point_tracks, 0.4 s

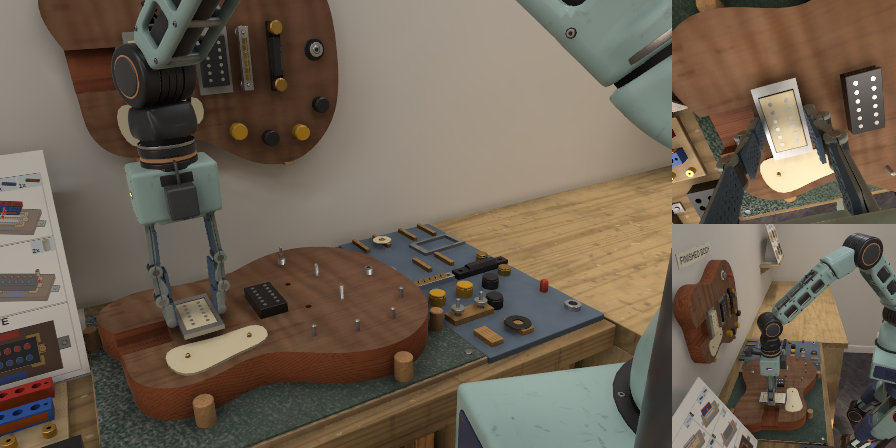R -180 98 682, 5 93 36, 89 -21 40, 48. Base. Camera 412, -5 -93 -36
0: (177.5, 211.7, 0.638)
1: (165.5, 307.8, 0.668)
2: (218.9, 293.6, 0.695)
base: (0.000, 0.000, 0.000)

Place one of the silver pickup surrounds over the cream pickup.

0: (178.6, 218.3, 0.641)
1: (169.1, 312.9, 0.673)
2: (217.2, 299.9, 0.697)
